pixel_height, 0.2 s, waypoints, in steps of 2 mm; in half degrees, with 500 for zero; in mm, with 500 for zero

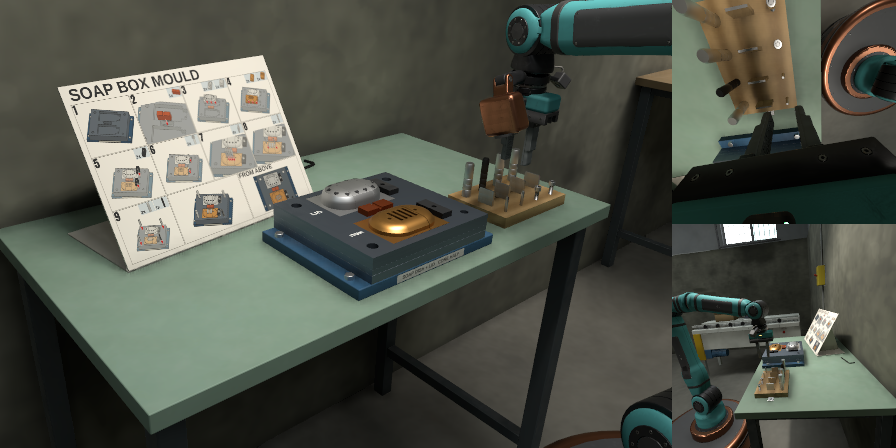R 345 382 1145, -1 100 0, 70 1 -71, 31. Camera 1332, 1 42 91, 100 -3 0

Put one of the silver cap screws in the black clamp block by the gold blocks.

R536157466501498499496
